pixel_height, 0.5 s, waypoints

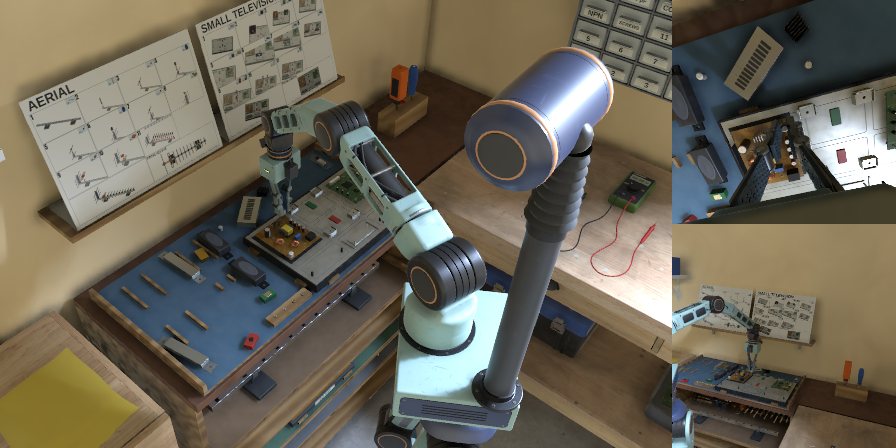R -130 1218 1394, -1 100 1, 66 0 75, 11. Base. Camera 1299, 1 68 74, 100 -1 0

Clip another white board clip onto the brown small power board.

R281210067500500500489 B500500500
